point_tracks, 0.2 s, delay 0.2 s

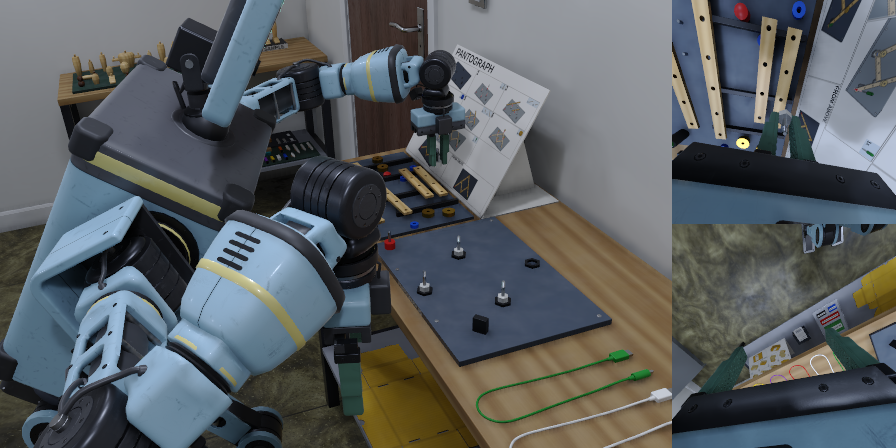R 19 156 784, 8 88 47, 3 -48 88, 110. L 232 -147 1611, 7 87 49, 96 -19 19, 16. Base. Camera 744, -8 -87 -48
0: (344.4, 272.9, 0.727)
1: (352.0, 406.0, 0.726)
2: (352.7, 328.9, 0.841)
10: (436.8, 108.0, 1.553)
11: (444.4, 156.8, 1.615)
12: (429.7, 159.5, 1.608)
base: (0.000, 0.000, 0.000)

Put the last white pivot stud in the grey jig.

0: (344.3, 273.0, 0.727)
1: (352.0, 406.1, 0.726)
2: (352.6, 328.9, 0.841)
10: (460.8, 122.3, 1.469)
11: (464.2, 173.7, 1.530)
12: (456.2, 175.9, 1.523)
